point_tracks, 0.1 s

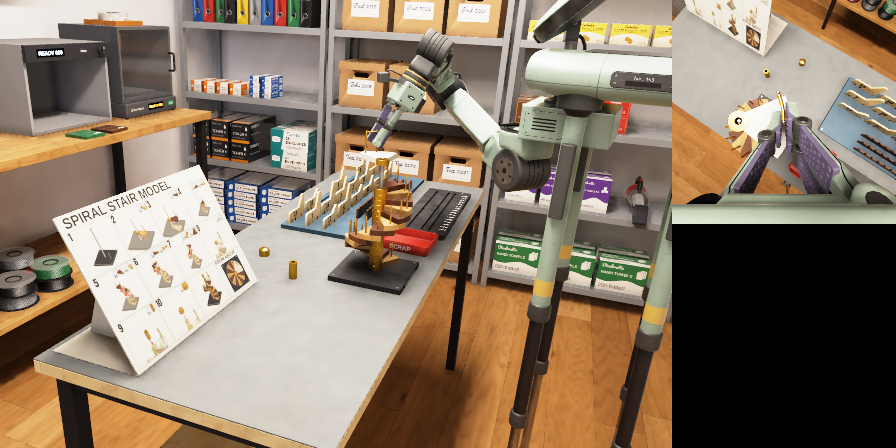R 101 -204 1404, -53 83 19, -19 -34 92, 3. Base. Camera 604, 4 -94 -34
0: (404.6, 94.3, 1.381)
1: (378.3, 138.8, 1.394)
2: (375.8, 136.9, 1.415)
base: (0.000, 0.000, 0.000)

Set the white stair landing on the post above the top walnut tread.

0: (404.4, 96.5, 1.383)
1: (378.0, 140.7, 1.397)
2: (375.8, 139.0, 1.415)
